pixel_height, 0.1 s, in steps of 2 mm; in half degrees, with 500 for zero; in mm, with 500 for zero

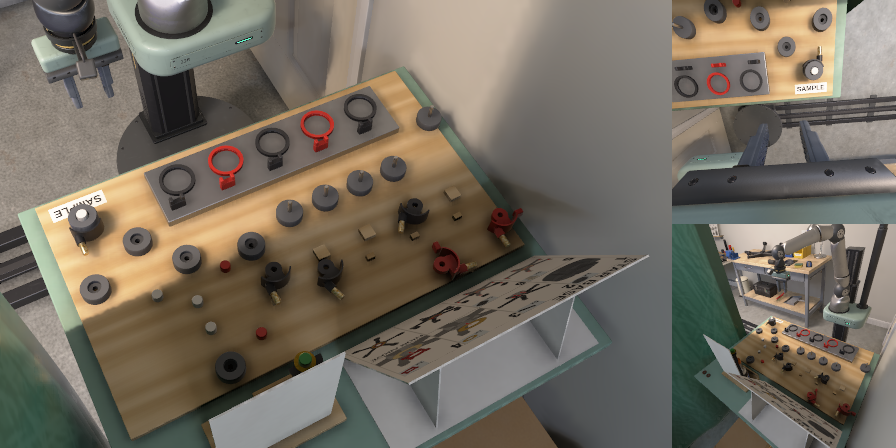R -308 914 747, 0 100 0, -87 0 -49, 39. Camera 1988, 6 86 50, 100 -7 0

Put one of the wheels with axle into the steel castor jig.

R124090539500500500483
